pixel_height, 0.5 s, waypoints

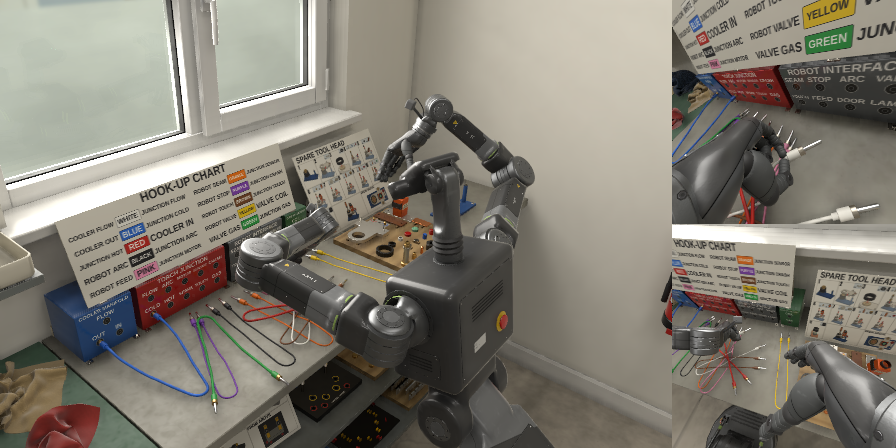R 184 643 1508, -15 79 -60, -70 34 63, 96, tips 15 -12 123, 21 106 124, 4 106 125, -13 107 122, -28 104 102. L -133 909 1400, -3 97 22, 99 0 13, 0, tips 17 -38 106, 19 -54 109, 7 -45 63, -10 -42 56, -22 -41 51. Base. Camera 974, 1 47 88, 100 -2 0

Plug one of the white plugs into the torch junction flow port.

R395175331500500500500 L226289093497449499501t504475480i506525477m500500500r500500500l501500500 B500500500
